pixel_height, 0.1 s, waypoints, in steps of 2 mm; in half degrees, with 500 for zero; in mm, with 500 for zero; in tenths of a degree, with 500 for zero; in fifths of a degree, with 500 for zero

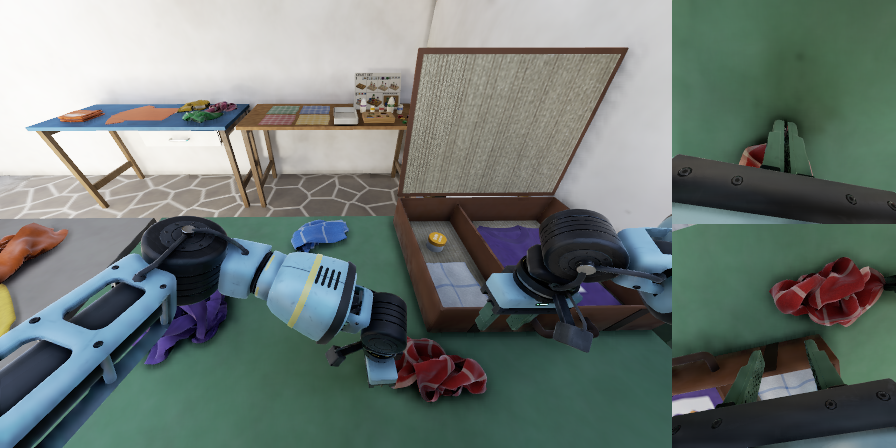R 304 415 193, -1 100 -1, -100 -1 -1, 50. L 80 562 163, 1 100 -1, -5 1 100, 3. Base. Head 0 41. Camera 1377, 0 66 75, 100 0 0

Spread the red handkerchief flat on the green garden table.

R497321481500500500500 L368360419500500500503 B500500500 E500505
